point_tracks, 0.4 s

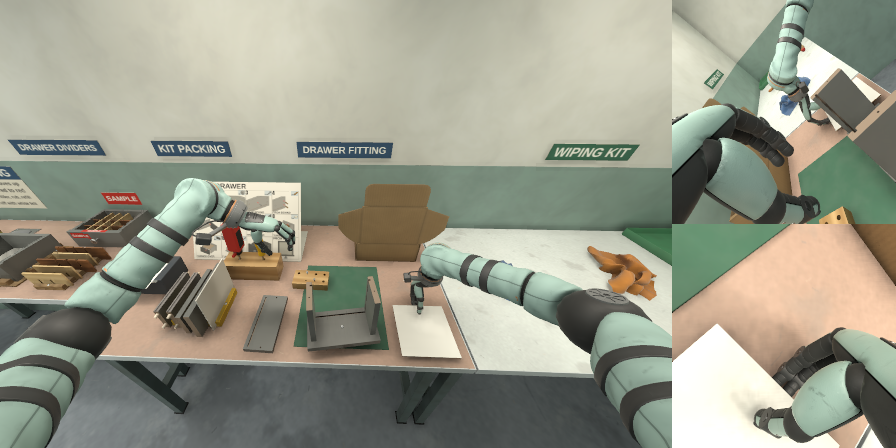R 250 257 689, -1 100 8, 3 -8 100, 20, tips 13 23 105, 17 55 105, 3 56 105. L -140 61 552, 27 76 59, -96 28 8, 40, tips 13 -13 104, 17 -66 105, 4 -65 105. Base. Camera 630, 0 -81 -59
0: (418.1, 268.3, 0.680)
1: (418.6, 309.6, 0.669)
2: (414.3, 303.7, 0.709)
3: (0.013, 0.023, 0.105)
4: (0.017, 0.055, 0.105)
5: (0.003, 0.056, 0.105)
10: (255.0, 208.9, 0.482)
11: (266.9, 251.1, 0.555)
12: (289.7, 244.6, 0.550)
13: (0.013, -0.013, 0.104)
14: (0.017, -0.066, 0.105)
15: (0.004, -0.065, 0.105)
base: (0.000, 0.000, 0.000)

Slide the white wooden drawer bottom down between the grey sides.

0: (418.1, 268.9, 0.680)
1: (418.1, 309.4, 0.675)
2: (414.9, 305.2, 0.704)
3: (0.013, 0.029, 0.104)
4: (0.018, 0.052, 0.105)
5: (0.004, 0.050, 0.105)
10: (255.2, 208.8, 0.482)
11: (267.0, 251.1, 0.555)
12: (289.9, 244.5, 0.550)
15: (0.004, -0.066, 0.105)
